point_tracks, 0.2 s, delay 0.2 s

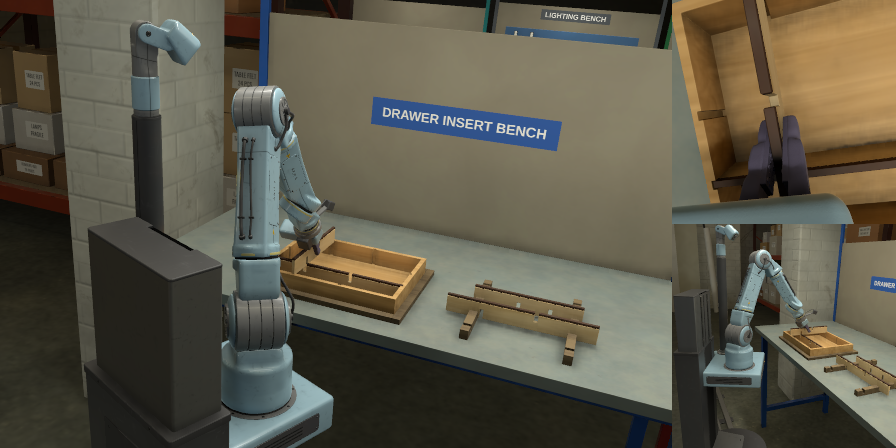R -55 67 1756, 16 61 78, 92 19 -34, 7. Base. Camera 1631, 6 -94 -35
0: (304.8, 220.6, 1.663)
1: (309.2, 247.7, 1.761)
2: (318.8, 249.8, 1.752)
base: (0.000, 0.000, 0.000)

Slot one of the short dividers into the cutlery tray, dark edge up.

0: (304.4, 229.0, 1.671)
1: (310.1, 255.8, 1.768)
2: (317.0, 257.3, 1.761)
